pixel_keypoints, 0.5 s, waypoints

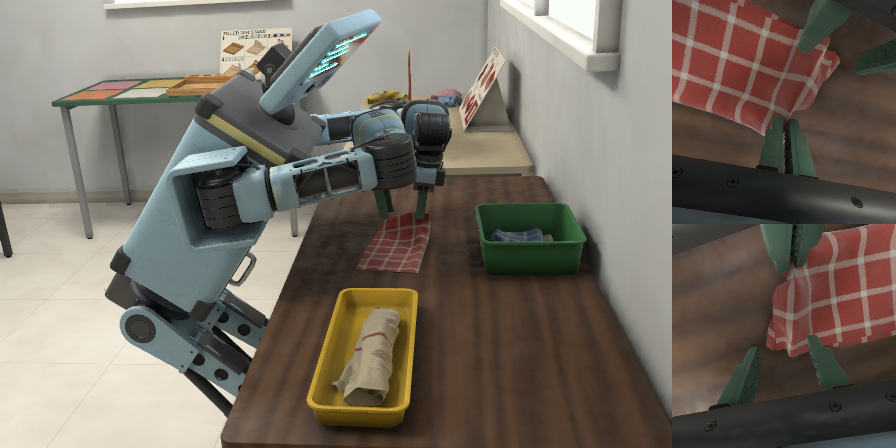R 124 -33 1744, 23 95 21, -26 27 -93, 51. L 201 -26 1698, -8 92 38, 16 -36 92, 5. Base. Camera 645, -6 -93 -35

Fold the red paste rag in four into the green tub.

R540425508554489506548501507 L589411500583480498582484502 B500500500
